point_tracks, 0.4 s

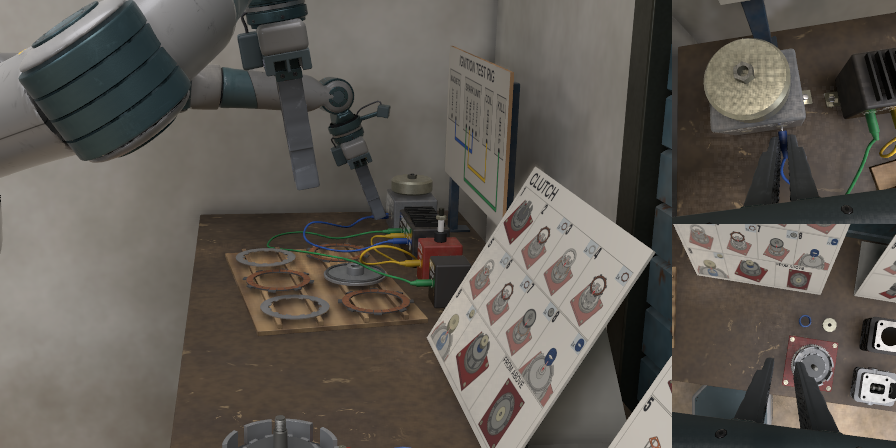R -33 -55 1075, 16 95 28, 10 26 -96, 28. L 87 -26 2046, 36 89 28, 10 26 -96, 10. Base. Camera 561, 1 -96 -26
0: (284.8, 62.9, 1.042)
1: (302.7, 168.0, 1.098)
2: (306.0, 177.4, 1.052)
10: (356.8, 157.6, 2.013)
11: (378.1, 212.3, 2.031)
12: (376.1, 208.7, 2.061)
base: (0.000, 0.000, 0.000)

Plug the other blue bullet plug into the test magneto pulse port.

0: (285.3, 63.0, 1.043)
1: (303.1, 168.1, 1.099)
2: (306.3, 177.4, 1.053)
10: (362.5, 157.8, 2.013)
11: (384.0, 211.6, 2.037)
12: (382.6, 209.2, 2.057)
